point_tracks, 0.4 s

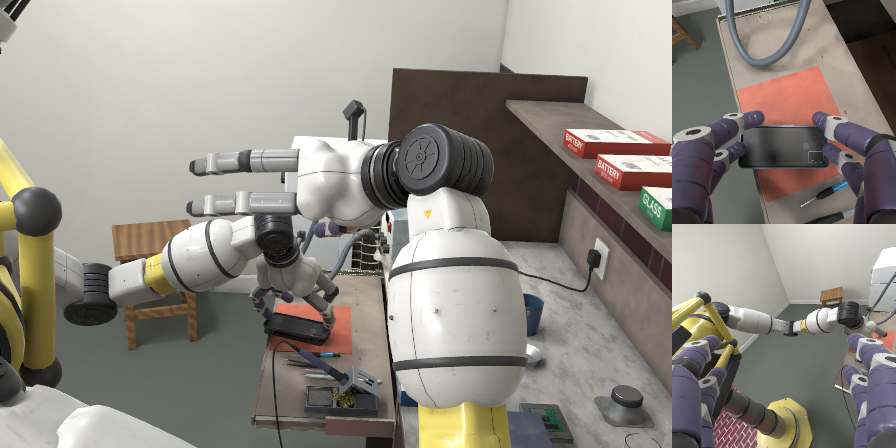R -102 -36 1033, -68 9 73, 73 14 67, 202, tips 29 -117 235, 29 116 235, -29 116 235, -29 -116 235. L -93 221 1756, 13 63 76, 94 16 -30, 75, tips 29 57 233, 29 -44 233, -29 -80 234, -29 81 234. Camera 920, 4 -93 -37
0: (320.0, 189.2, 0.946)
1: (204.9, 186.8, 0.959)
2: (322.0, 210.5, 1.107)
3: (0.029, -0.117, 0.235)
4: (0.029, 0.116, 0.235)
5: (-0.029, 0.116, 0.235)
6: (-0.029, -0.116, 0.235)
10: (290.8, 282.3, 1.664)
11: (316.3, 312.4, 1.742)
12: (282.2, 305.0, 1.770)
13: (0.029, 0.057, 0.233)
14: (0.029, -0.044, 0.233)
15: (-0.029, -0.080, 0.234)
16: (-0.029, 0.081, 0.234)

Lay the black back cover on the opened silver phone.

0: (320.1, 189.3, 0.946)
1: (204.9, 186.8, 0.959)
2: (322.0, 210.5, 1.107)
10: (290.8, 283.7, 1.666)
11: (316.3, 313.8, 1.743)
12: (282.3, 306.4, 1.771)
13: (0.029, 0.058, 0.233)
15: (-0.029, -0.061, 0.234)
16: (-0.029, 0.062, 0.234)
